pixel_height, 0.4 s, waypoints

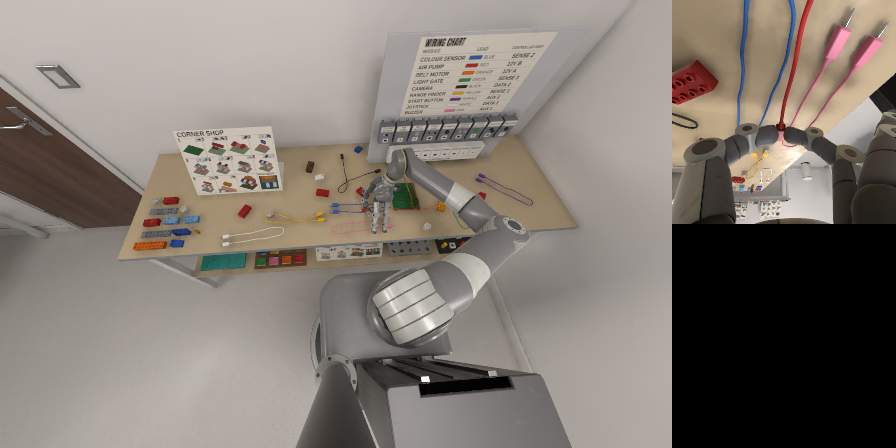R 138 867 536, -39 90 -20, 33 -7 -94, 5, tips 0 -19 158, 30 124 158, 0 10 161, -30 126 156. Base. Head -4 62. Camera 924, 0 88 47, 100 0 0

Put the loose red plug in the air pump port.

R374197133500479498495t500518489i500503498m500473480r500499500 B500500500 E501500
